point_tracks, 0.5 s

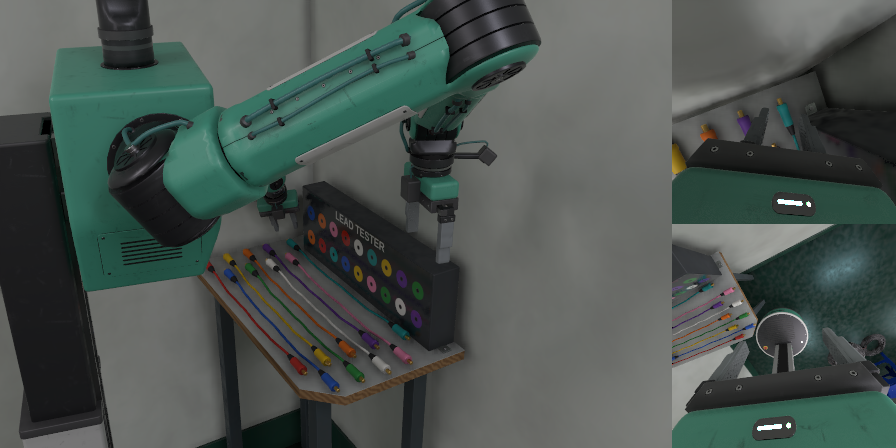R 151 26 1169, 0 91 42, 31 40 -86, 110. L -145 3 2038, 16 64 75, 99 -15 -9, 44. Base. Camera 1738, 0 -91 -42
0: (429.9, 170.5, 1.119)
1: (410.1, 222.7, 1.225)
2: (443.2, 255.7, 1.113)
10: (275.3, 196.5, 1.947)
11: (295.7, 222.5, 2.035)
12: (273.9, 225.8, 2.040)
base: (0.000, 0.000, 0.000)

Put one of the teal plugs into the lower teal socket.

0: (430.1, 170.5, 1.119)
1: (410.2, 222.7, 1.226)
2: (443.4, 255.7, 1.114)
10: (279.6, 206.4, 1.968)
11: (299.5, 231.5, 2.056)
12: (278.0, 234.6, 2.062)
base: (0.000, 0.000, 0.001)
